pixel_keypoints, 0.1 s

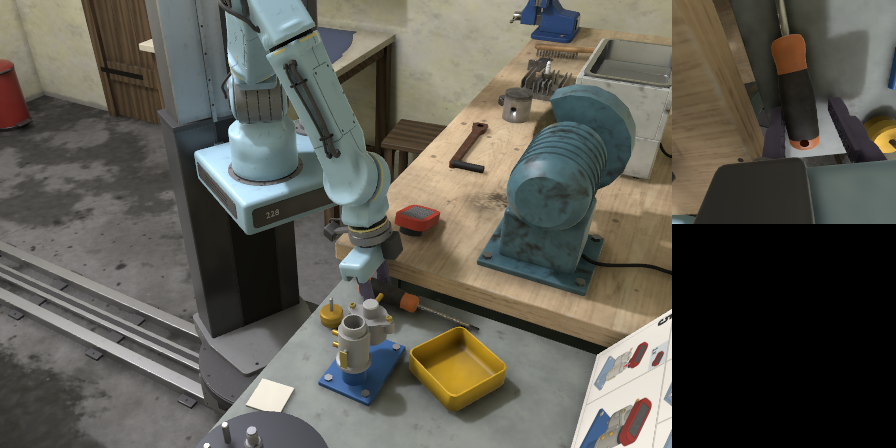R 79 99 988, 25 87 43, -50 49 -71, 44. Base. Camera 652, -2 -83 -56

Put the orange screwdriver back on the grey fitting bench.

R531492499556570501538605498
